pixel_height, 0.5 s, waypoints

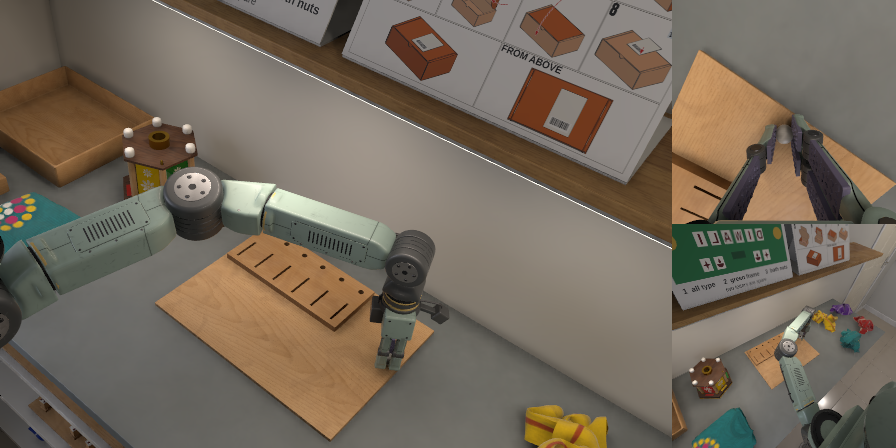R 187 992 787, 0 100 0, -7 0 -100, 18. Base. Camera 1025, 6 66 75, 100 -9 0

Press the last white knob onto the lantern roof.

R363315088500500500490 B500500500
